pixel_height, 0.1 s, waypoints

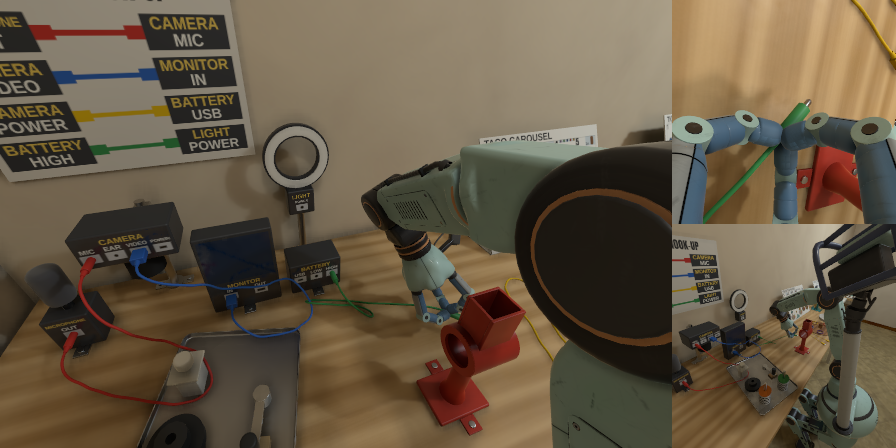R 217 443 347, 50 83 -25, -1 -28 -96, 2, tips 0 -10 132, 6 3 129, -8 6 133. Base. Camera 487, 0 56 83, 100 0 0

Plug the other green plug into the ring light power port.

R450308054500500500498t500505497i496498498m507494494 B500499500
